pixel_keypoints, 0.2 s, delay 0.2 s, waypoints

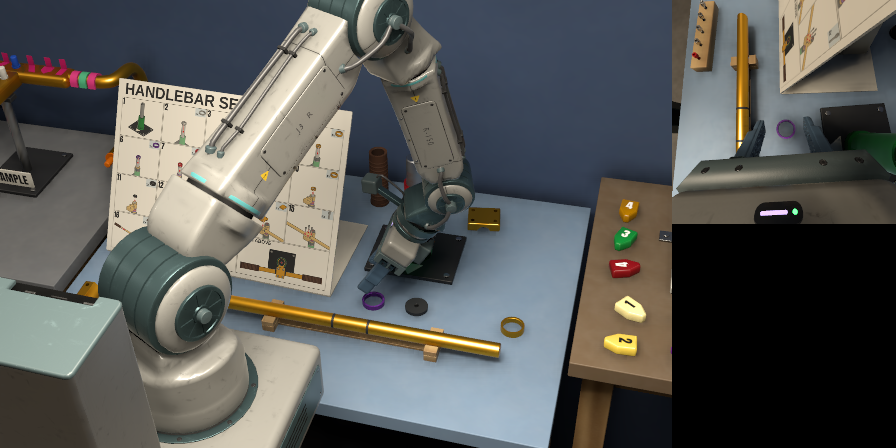R 57 75 1516, -45 59 67, 29 -61 73, 54. Base. Camera 1860, -6 -78 -63

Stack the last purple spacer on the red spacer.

R573517507529606507541559507 B500500500
